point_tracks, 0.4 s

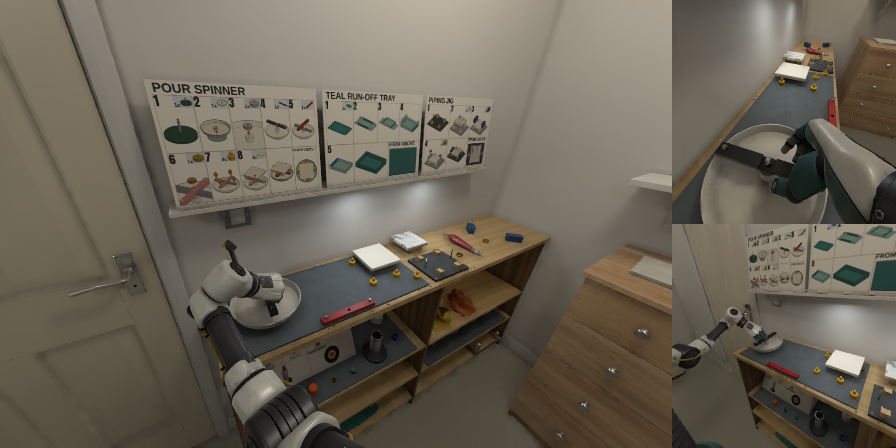R -210 208 744, -29 57 77, 89 -15 44, 22, tips 15 21 124, 15 73 125, 7 43 73, -10 41 64, -21 39 59. Base. Head -38 24. Camera 618, 2 -90 -44
0: (269.2, 275.2, 0.652)
1: (259.1, 293.0, 0.735)
2: (273.0, 289.3, 0.753)
3: (0.015, 0.021, 0.124)
4: (0.015, 0.073, 0.125)
5: (0.007, 0.043, 0.073)
6: (-0.010, 0.041, 0.064)
7: (-0.021, 0.039, 0.059)
base: (0.000, 0.000, 0.000)
head: (-0.655, 0.419)

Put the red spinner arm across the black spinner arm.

0: (298.1, 261.6, 0.685)
1: (283.7, 289.8, 0.741)
2: (295.1, 284.5, 0.769)
5: (0.006, 0.043, 0.074)
6: (-0.010, 0.040, 0.066)
